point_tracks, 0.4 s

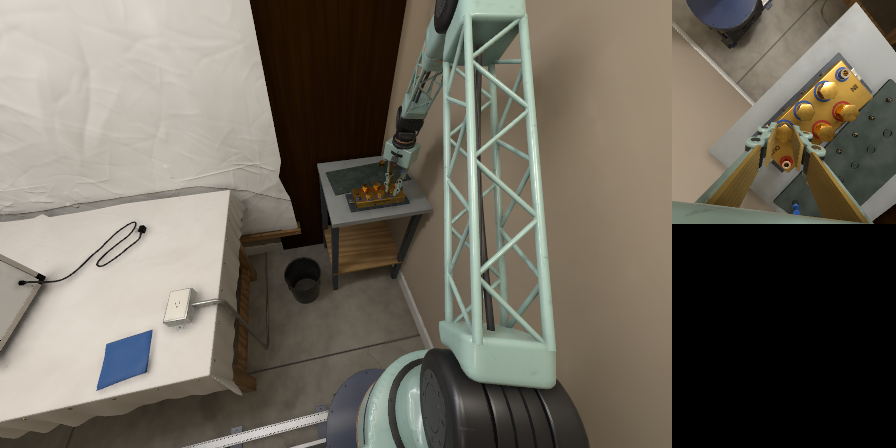R 267 -167 1146, 0 64 77, -76 -50 42, 28. Camera 859, 0 -64 -77
0: (396.7, 166.8, 1.054)
1: (396.1, 189.9, 1.136)
2: (387.4, 185.4, 1.156)

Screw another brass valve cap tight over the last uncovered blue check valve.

0: (396.4, 166.7, 1.054)
1: (393.0, 190.3, 1.134)
2: (390.1, 184.9, 1.158)
